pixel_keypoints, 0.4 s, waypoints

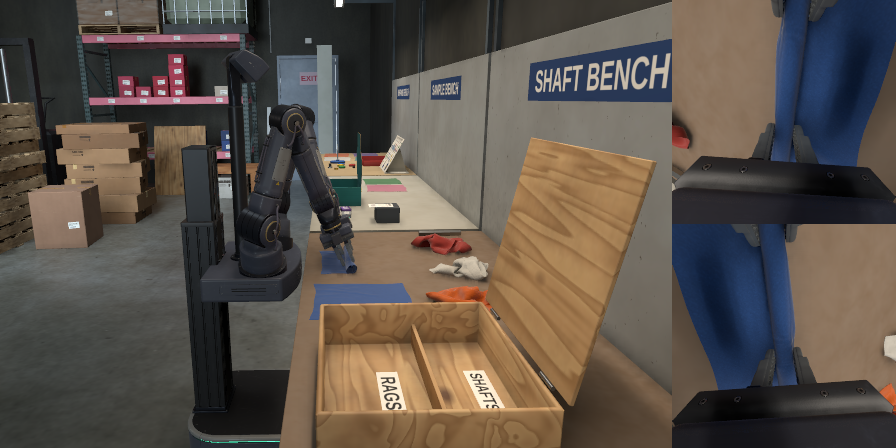R 40 127 1832, 39 89 22, 92 -38 -8, 25. L 39 95 1970, 40 89 22, -92 39 8, 26. Base. Camera 1374, -1 -97 -23

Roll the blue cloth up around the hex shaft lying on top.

R497507500502557500518548499 L497494500502541500517532500 B500500500
